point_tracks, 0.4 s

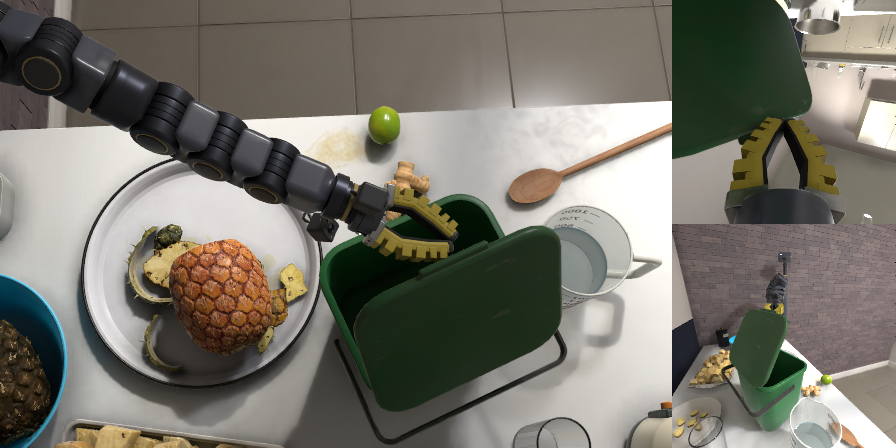R 99 14 793, 92 37 11, 33 -91 26, 0. Camera 1138, 0 -28 -96
0: (323.5, 191.3, 0.780)
1: (433.3, 246.8, 0.791)
2: (439.5, 228.2, 0.796)

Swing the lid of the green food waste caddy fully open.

0: (364.8, 269.8, 0.730)
1: (481.0, 328.1, 0.742)
2: (487.4, 307.3, 0.747)
